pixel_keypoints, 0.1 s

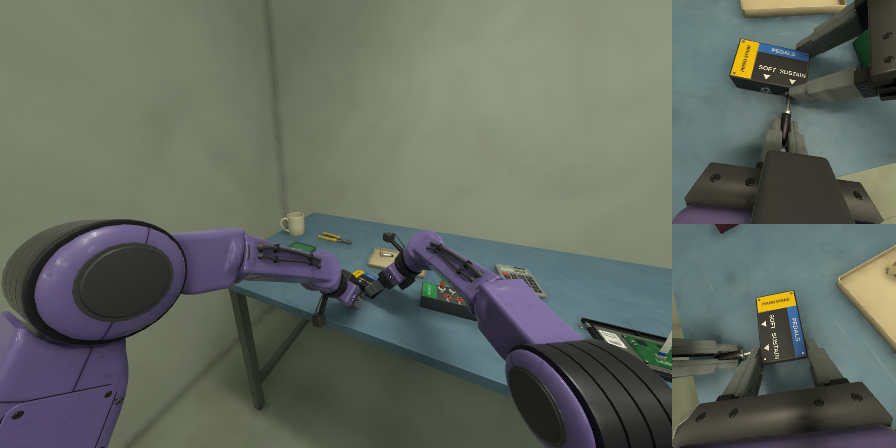R 124 182 669, -44 58 69, 70 -27 66, 60. L 53 217 627, 44 56 71, 72 25 -65, 11. Camera 451, 0 -93 -37

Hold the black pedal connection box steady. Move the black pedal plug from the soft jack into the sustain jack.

R566563500533597502546583494 L503586518524613521519608509
